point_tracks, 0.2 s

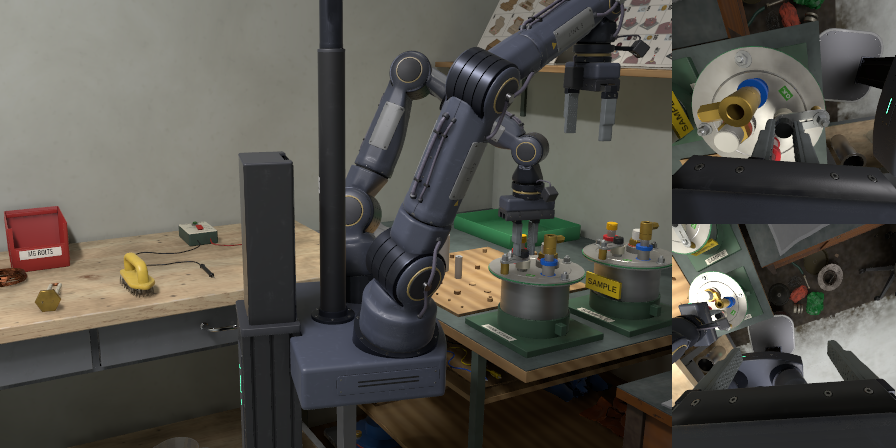R 456 -170 1312, 1 97 24, 20 24 -95, 110. L 417 57 1599, 0 97 25, -98 5 -18, 22. Base. Camera 655, -1 -97 -25
0: (591.4, 61.7, 1.282)
1: (567.9, 125.4, 1.373)
2: (605.8, 133.6, 1.250)
10: (526.3, 195.6, 1.569)
11: (514.1, 249.1, 1.596)
12: (531.7, 248.0, 1.603)
base: (0.000, 0.000, 0.000)

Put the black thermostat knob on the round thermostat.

0: (591.2, 61.6, 1.282)
1: (567.9, 125.3, 1.373)
2: (605.7, 133.5, 1.250)
10: (526.4, 196.5, 1.570)
11: (518.8, 249.7, 1.598)
12: (527.2, 249.2, 1.602)
